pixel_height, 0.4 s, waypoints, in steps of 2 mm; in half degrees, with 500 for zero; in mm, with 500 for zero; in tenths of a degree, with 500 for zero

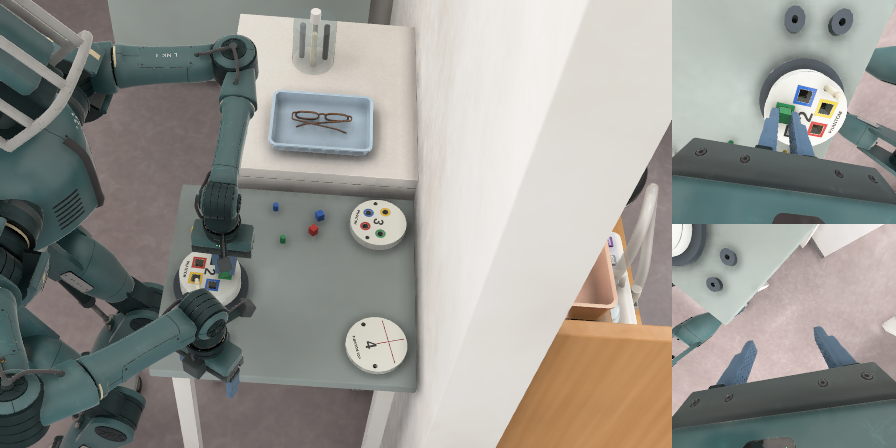R -122 1378 691, 1 100 0, 85 -1 -53, 80. L -119 1449 962, 1 100 0, -99 1 10, 15. Base. Camera 2347, 5 80 60, 100 -7 0

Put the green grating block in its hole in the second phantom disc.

R209376484500500500500 L224269444500500500495 B500500500
